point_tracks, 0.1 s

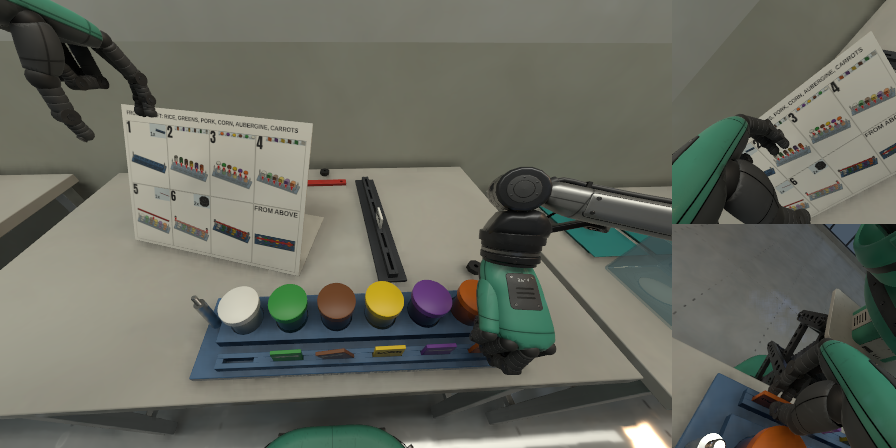R 228 174 325, 1 74 67, -6 67 -74, 2, tips 14 37 125, 25 53 126, 6 55 125, -10 43 56, -22 42 51. L -287 -140 292, -1 72 69, -23 67 -70, 70, tips 14 -4 124, 23 -89 125, 6 -89 125, -10 -40 66, -21 -39 60. Base. Head -2 34. Camera 413, 1 -72 -69
0: (543.0, 301.7, 0.244)
1: (488.8, 335.1, 0.333)
2: (495.8, 351.4, 0.317)
3: (0.014, 0.037, 0.125)
4: (0.025, 0.053, 0.126)
5: (0.006, 0.055, 0.125)
6: (-0.010, 0.043, 0.056)
7: (-0.022, 0.042, 0.051)
10: (29.3, -19.6, 0.209)
11: (79.6, 128.8, 0.261)
12: (143.8, 105.2, 0.324)
13: (0.014, -0.004, 0.124)
14: (0.023, -0.089, 0.125)
15: (0.006, -0.089, 0.125)
16: (-0.010, -0.040, 0.066)
17: (-0.021, -0.039, 0.060)
base: (0.000, 0.000, 0.000)
head: (-0.040, 0.602)

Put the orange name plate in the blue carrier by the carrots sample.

0: (543.1, 301.7, 0.244)
1: (488.4, 334.4, 0.334)
2: (496.2, 352.5, 0.316)
3: (0.014, 0.036, 0.125)
4: (0.024, 0.054, 0.126)
5: (0.006, 0.058, 0.125)
7: (-0.021, 0.041, 0.051)
10: (28.6, -20.2, 0.209)
11: (79.1, 128.6, 0.260)
12: (143.6, 104.9, 0.324)
13: (0.015, -0.003, 0.124)
16: (-0.010, -0.040, 0.065)
head: (-0.038, 0.600)
